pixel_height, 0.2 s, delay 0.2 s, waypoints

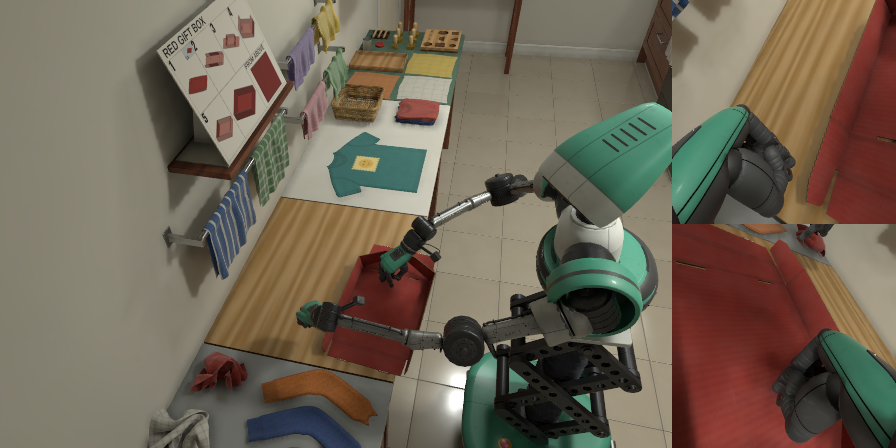R 110 1287 1080, -7 100 -3, -90 -8 -43, 0, tips 21 44 80, 17 47 124, 6 43 75, -10 40 66, -22 39 60. L -120 1224 875, -2 100 4, 50 5 -86, 0, tips 22 -45 81, 17 -48 125, 6 -43 75, -10 -40 66, -23 -39 60. Base. Camera 1303, -4 68 73, 100 6 0

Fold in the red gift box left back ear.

R390284010500500500500t500500500i498509503m500500500r500500500l500500500 L316331054500500500500t500501500i500500500m500500500r501501501l500501500 B500500500
